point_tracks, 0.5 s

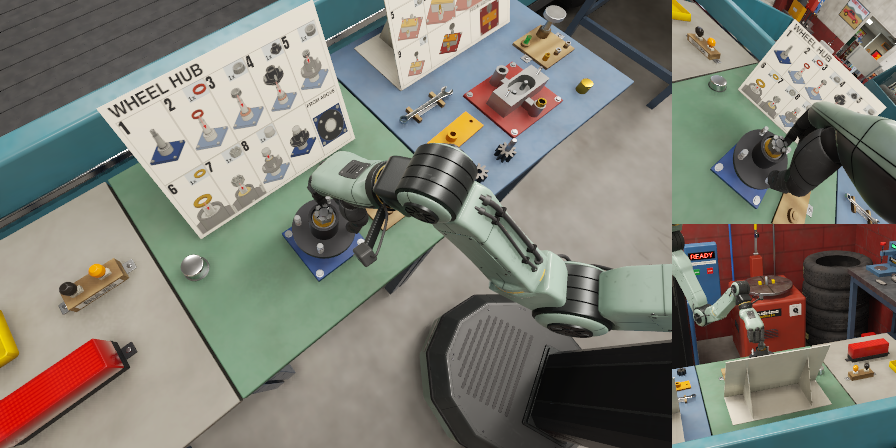R 2 -19 625, -1 39 92, -73 -63 26, 30, tips 19 24 149, 19 93 151, 8 53 89, -14 48 80. Camera 709, 1 -39 -92
0: (337.7, 177.6, 0.514)
1: (347.0, 221.4, 0.618)
2: (326.0, 203.6, 0.631)
3: (0.019, 0.024, 0.149)
4: (0.019, 0.093, 0.151)
5: (0.008, 0.053, 0.089)
6: (-0.014, 0.048, 0.080)

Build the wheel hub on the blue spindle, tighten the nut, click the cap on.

0: (350.2, 195.4, 0.504)
1: (357.0, 236.3, 0.608)
2: (337.1, 219.4, 0.620)
3: (0.020, 0.024, 0.149)
4: (0.020, 0.086, 0.149)
6: (-0.014, 0.048, 0.079)
